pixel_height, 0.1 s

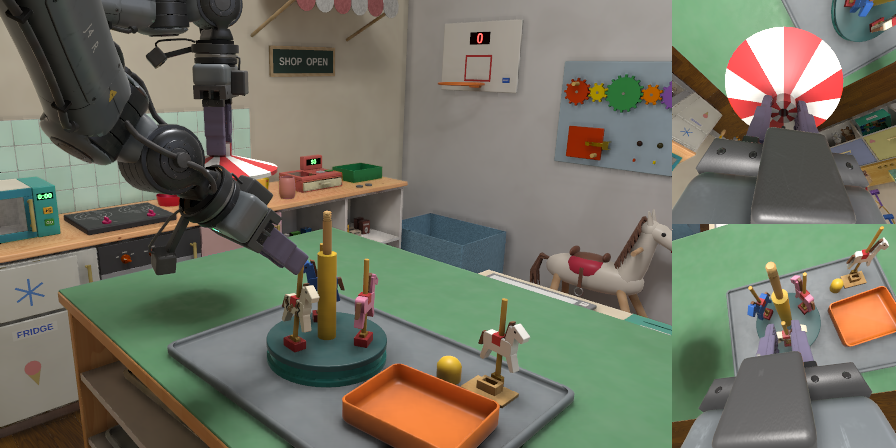R -58 234 687, 58 67 47, 63 -1 -78, 22. L -182 124 904, 0 100 0, -4 0 -100, 35. Base. Camera 398, 0 27 96, 100 -1 0

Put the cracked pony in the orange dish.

R291265151497500503500 L219144275500500500486 B500500500
